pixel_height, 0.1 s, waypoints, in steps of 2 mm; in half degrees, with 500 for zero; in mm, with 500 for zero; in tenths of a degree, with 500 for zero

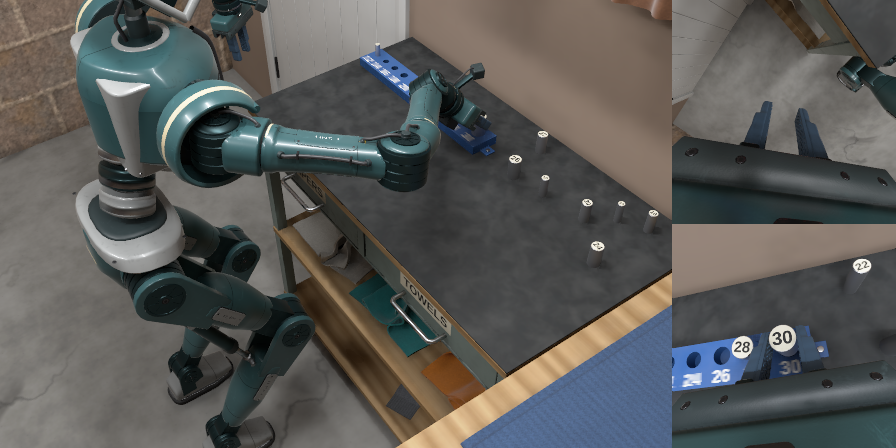R 250 1028 1326, 58 71 41, 57 0 -82, 29. L -295 1019 1635, 8 100 5, -45 8 -89, 30. Base. Camera 1884, -4 71 71, 100 6 0

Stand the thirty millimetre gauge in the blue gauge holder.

R478120427500499500471 L240050433501501500500 B499500500
